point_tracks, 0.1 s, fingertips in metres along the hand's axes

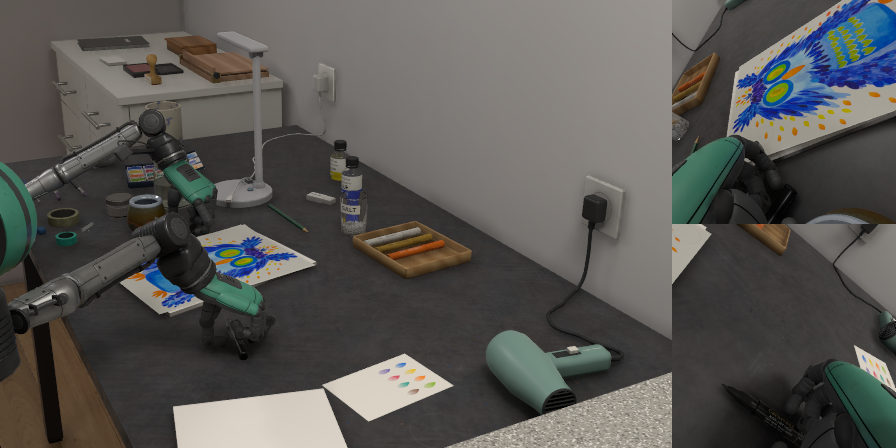R -146 183 1322, -1 93 37, 95 -10 29, 16, tips 17 25 106, 17 68 108, 6 44 74, -10 40 66, -22 39 60. L -282 18 1722, -6 91 41, -84 -27 47, 16, tips 18 -25 106, 17 -68 108, 6 -43 74, -10 -40 66, -21 -39 60. Camera 666, 1 -93 -38
0: (234.4, 272.8, 1.277)
1: (224.7, 347.8, 1.317)
2: (248.5, 344.3, 1.327)
3 thumb: (0.017, 0.025, 0.106)
4 index: (0.017, 0.068, 0.108)
5 middle: (0.006, 0.044, 0.074)
6 ring: (-0.010, 0.040, 0.066)
7 little: (-0.022, 0.039, 0.060)
10: (188.8, 174.8, 1.672)
11: (182.2, 230.0, 1.730)
12: (196.4, 235.1, 1.713)
13 thumb: (0.018, -0.025, 0.106)
14 index: (0.017, -0.068, 0.108)
15 middle: (0.006, -0.043, 0.074)
16 ring: (-0.010, -0.040, 0.066)
17 little: (-0.021, -0.039, 0.060)

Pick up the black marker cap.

0: (234.3, 273.9, 1.277)
1: (225.1, 348.8, 1.317)
2: (248.7, 345.3, 1.327)
3 thumb: (0.017, 0.024, 0.106)
4 index: (0.017, 0.069, 0.108)
5 middle: (0.006, 0.044, 0.075)
6 ring: (-0.010, 0.041, 0.066)
7 little: (-0.021, 0.039, 0.060)
10: (188.9, 174.6, 1.673)
11: (182.2, 229.8, 1.731)
12: (196.4, 234.8, 1.714)
14 index: (0.018, -0.069, 0.108)
15 middle: (0.006, -0.044, 0.073)
16 ring: (-0.010, -0.040, 0.065)
